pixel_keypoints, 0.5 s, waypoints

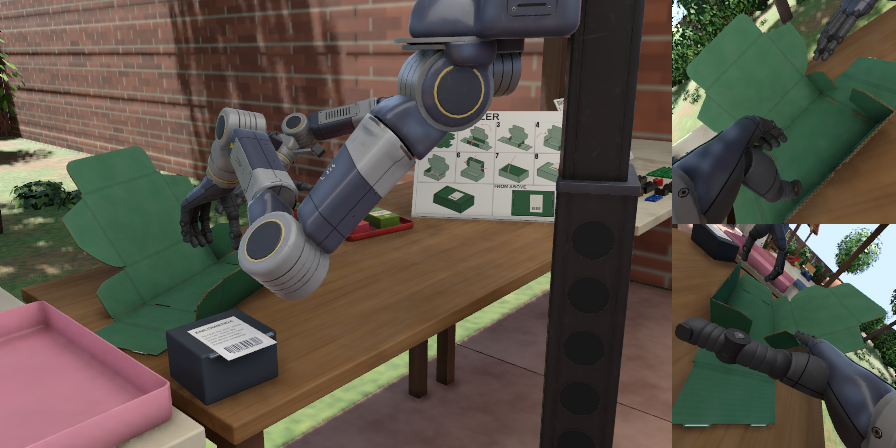R -177 -13 1498, -10 99 14, -68 4 -73, 96, tips 123 4 33, 26 143 98, 4 153 102, -17 142 101, -38 122 87. L -213 29 1192, 10 95 29, 79 10 -61, 61, tips 15 -9 124, 21 -85 125, 4 -84 125, -13 -85 122, -27 -88 109. Base. Camera 1255, -3 -96 -28

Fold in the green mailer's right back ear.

R425416496440492496401494496t501500500i500501500m500500500r500500500l500501500 L356455472373559473348545474t501500500i500500500m500500500r500500500l500500500 B500500500
